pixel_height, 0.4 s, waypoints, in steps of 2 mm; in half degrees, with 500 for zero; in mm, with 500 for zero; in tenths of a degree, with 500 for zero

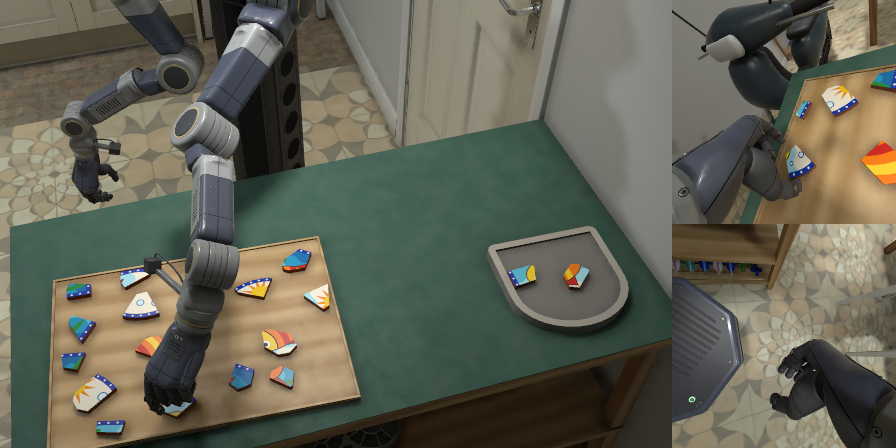R -599 1440 1462, 27 83 49, -40 56 -72, 32, tips 15 23 124, 21 70 125, 4 70 125, -12 70 122, -28 73 109. L -271 1112 668, -1 100 0, 54 0 84, 40, tips 15 -9 124, 15 -85 125, 7 -44 74, -10 -40 66, -21 -39 60. Base. Camera 1984, -1 74 68, 100 2 0

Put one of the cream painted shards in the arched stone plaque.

R110186272500500500499t500499500i500500500m500500500r500500500l500500500 L177398423500500500501t500500500i500500500m500500499r500500500l500500500 B500500500
